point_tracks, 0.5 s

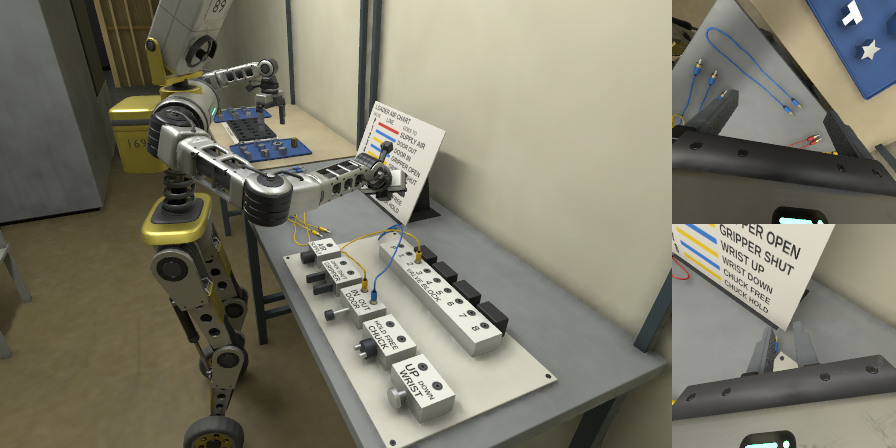R 167 -87 1124, 45 20 87, 89 -5 -45, 24. L -244 -382 1553, 0 87 49, 52 -42 74, 110. Base. Camera 1491, 0 -87 -49
0: (379.6, 178.9, 1.020)
1: (387.4, 192.4, 1.134)
2: (402.5, 191.1, 1.114)
10: (269.1, 91.6, 1.495)
11: (282.1, 119.9, 1.601)
12: (260.4, 127.8, 1.505)
base: (0.000, 0.000, 0.000)

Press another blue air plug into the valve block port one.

0: (377.7, 192.5, 1.068)
1: (387.4, 201.8, 1.181)
2: (401.0, 205.2, 1.158)
10: (269.1, 91.6, 1.495)
11: (282.1, 120.0, 1.602)
12: (260.4, 127.8, 1.505)
